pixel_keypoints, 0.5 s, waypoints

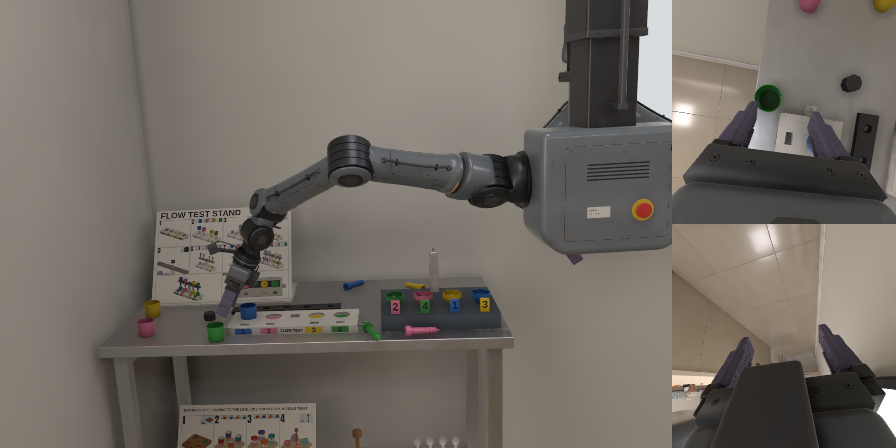R 631 78 1718, 62 79 6, 16 -21 96, 94. L -280 210 1647, -40 89 21, 7 -20 98, 71. Camera 606, -5 -98 -20

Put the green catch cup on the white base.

R707490500737550500729534500 L389564486385622486376640486
